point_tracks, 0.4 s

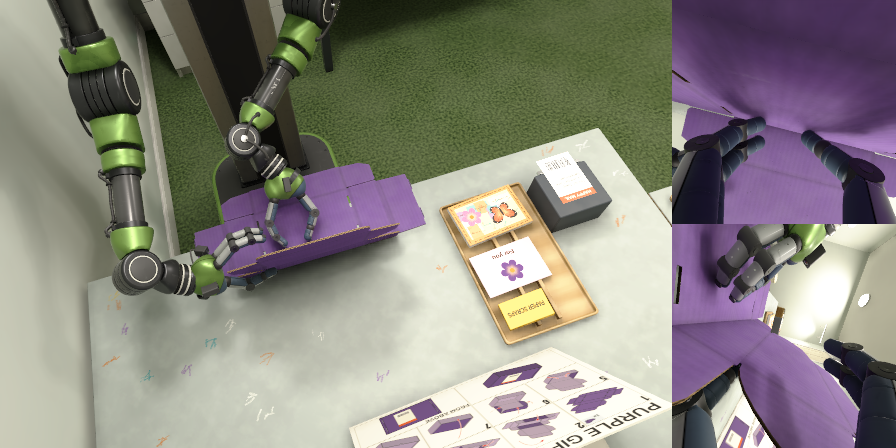R -144 62 961, 92 -35 18, -15 -74 -66, 85, tips 0 -51 146, 12 51 146, -12 51 146. L -91 28 1076, 19 98 11, 95 -21 21, 38, tips 0 28 145, 12 -28 147, -12 -28 147. Base. Camera 974, -8 -47 -88
0: (204.5, 276.8, 0.940)
1: (269.2, 271.8, 0.996)
2: (255.8, 235.2, 0.927)
3: (0.000, -0.051, 0.146)
4: (0.012, 0.051, 0.146)
5: (-0.012, 0.051, 0.146)
10: (283.4, 182.4, 1.062)
11: (307.1, 232.6, 1.082)
12: (281.6, 238.3, 1.070)
13: (0.000, 0.028, 0.145)
14: (0.012, -0.028, 0.147)
15: (-0.012, -0.028, 0.147)
base: (0.000, 0.000, 0.000)

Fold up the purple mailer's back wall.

0: (198.3, 271.0, 0.933)
1: (265.1, 262.8, 0.987)
2: (244.8, 224.7, 0.906)
3: (0.000, -0.059, 0.147)
4: (0.012, 0.063, 0.146)
5: (-0.012, 0.063, 0.146)
10: (284.6, 183.6, 1.066)
11: (308.6, 233.5, 1.088)
12: (281.1, 239.5, 1.074)
13: (0.000, 0.033, 0.146)
